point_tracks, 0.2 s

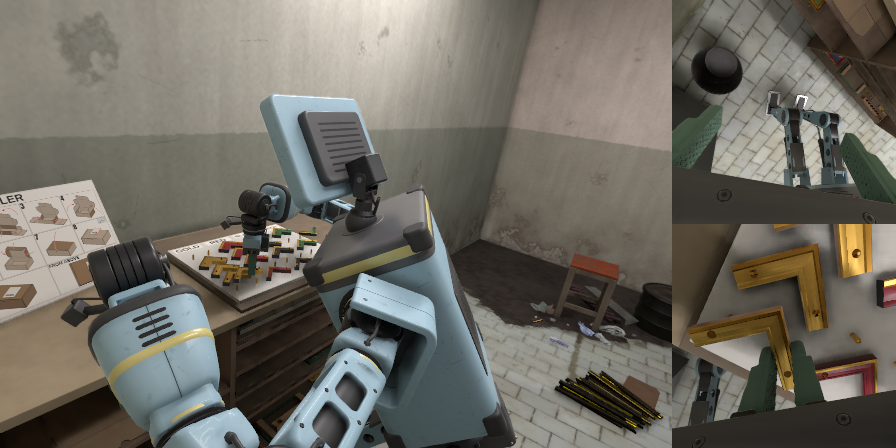R -251 136 1183, -11 93 34, -7 -35 93, 15. L -267 228 597, -6 82 57, 21 -54 81, 110. Base. Camera 1486, 11 -94 -34
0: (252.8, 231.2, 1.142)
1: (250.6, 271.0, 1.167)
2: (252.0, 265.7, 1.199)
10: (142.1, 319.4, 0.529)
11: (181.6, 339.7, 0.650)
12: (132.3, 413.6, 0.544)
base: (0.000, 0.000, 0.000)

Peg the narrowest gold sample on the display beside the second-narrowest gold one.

0: (252.7, 234.1, 1.145)
1: (250.8, 272.5, 1.177)
2: (251.6, 269.4, 1.195)
10: (142.1, 319.4, 0.529)
11: (181.6, 339.7, 0.650)
12: (132.3, 413.7, 0.544)
